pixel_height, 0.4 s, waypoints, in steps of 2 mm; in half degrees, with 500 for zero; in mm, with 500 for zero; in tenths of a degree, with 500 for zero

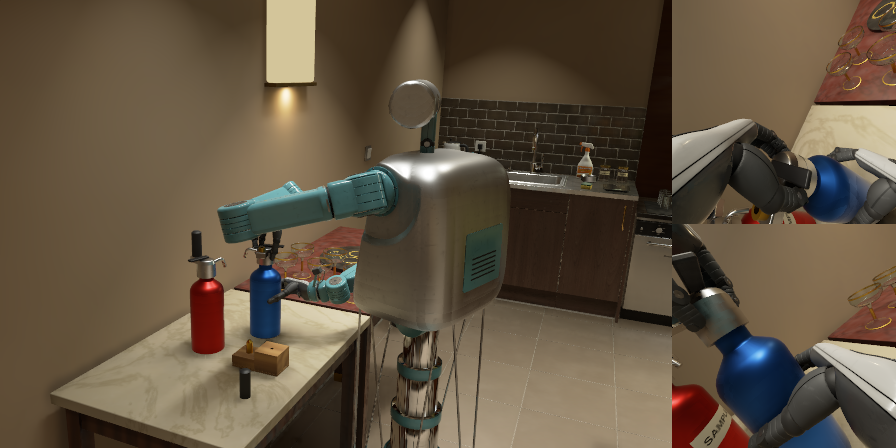R -193 684 1731, -89 24 -39, -40 0 92, 91, tips 17 -7 125, 21 100 126, 4 98 125. L -194 549 1730, -12 99 -6, 67 3 -74, 46, tips 16 -16 125, 23 -77 126, 6 -76 125. Base. Camera 1668, 1 25 97, 100 -3 0

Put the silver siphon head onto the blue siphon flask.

R266295490500500500485t500545500i499473503m500482499 L265253559500501500511t499506500i500493500m500493500 B500500500
